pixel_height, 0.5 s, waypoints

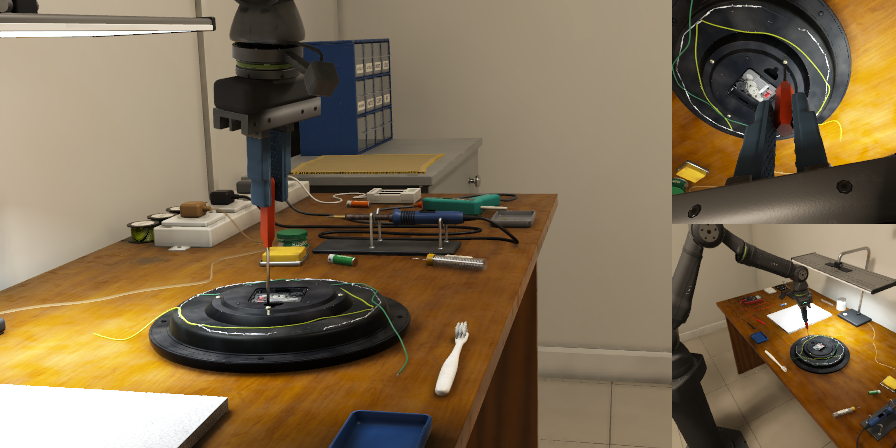R -75 148 967, -5 99 14, -62 8 -78, 15. Camera 326, -1 19 98, 100 5 0

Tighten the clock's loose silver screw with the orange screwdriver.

R269189179508368481491
